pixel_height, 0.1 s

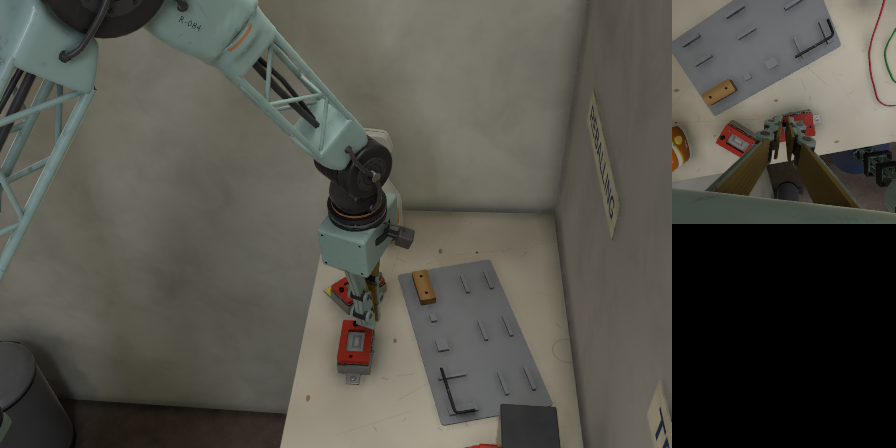R -29 969 827, 1 100 1, -46 1 -89, 7. Camera 1059, -6 67 74, 100 9 0

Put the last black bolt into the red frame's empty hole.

R359321090499460500493
